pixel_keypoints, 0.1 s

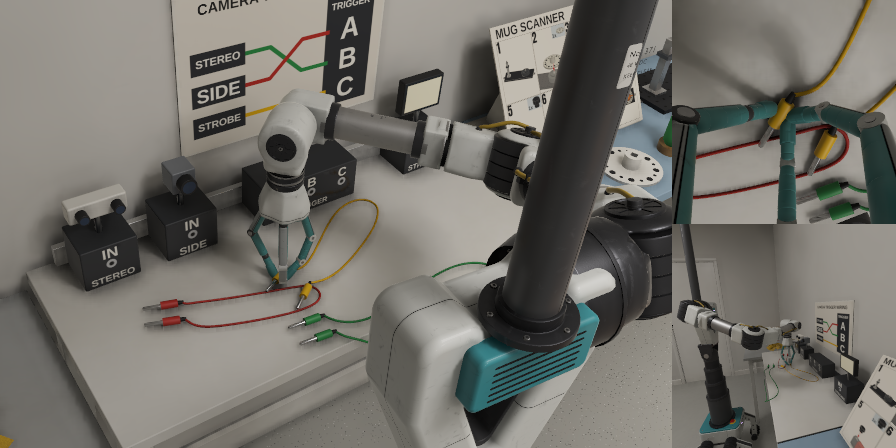R -96 90 1417, -7 77 63, 88 35 -33, 6, tips 0 -13 198, 4 7 196, -4 7 196. Camera 995, 7 -76 -64

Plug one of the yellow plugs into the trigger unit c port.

R455487515436570502454582500t500521492i483486491m518485491
